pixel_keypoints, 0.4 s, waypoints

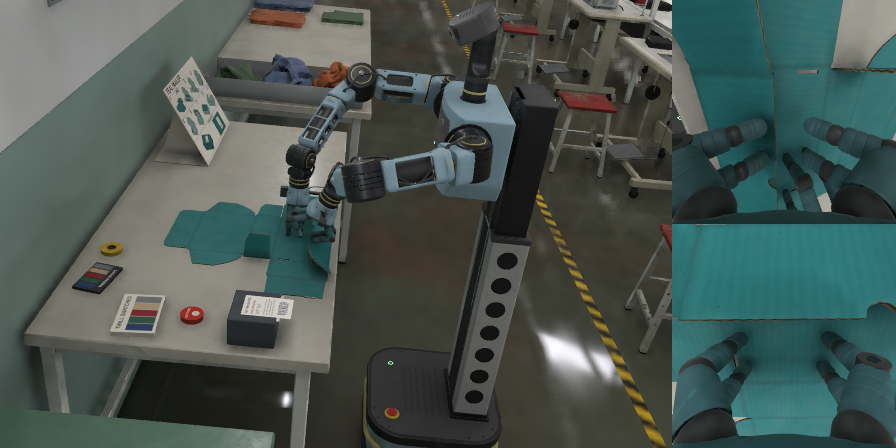R -120 2 2067, -9 87 48, -5 48 -88, 76, tips 19 -46 131, 19 47 131, -19 46 131, -19 -45 131. L -87 42 1947, -47 76 45, -88 -44 -18, 31, tips 19 25 109, 19 -22 106, -19 -22 106, -19 25 109. Base. Camera 1807, 8 -87 -48

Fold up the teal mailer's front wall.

R462452503461495500458515507t501501501i500495500m500501501r500501501 L490471499462513499480526500t500500500i500493507m500495506r500500500 B500500500
